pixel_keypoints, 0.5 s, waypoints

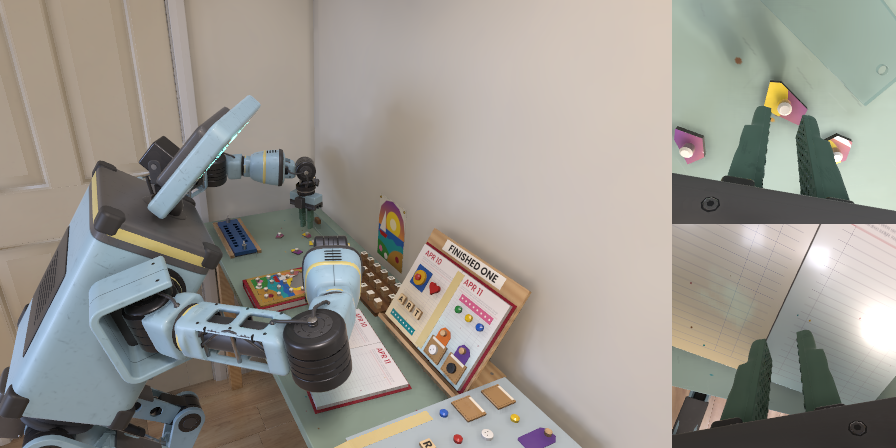R -12 247 1092, -1 90 43, 83 24 -50, 21. L -105 1 1699, 0 91 42, 82 24 -52, 21. Base. Camera 769, 1 -91 -42

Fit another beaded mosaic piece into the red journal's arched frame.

L470463507474511507465507507
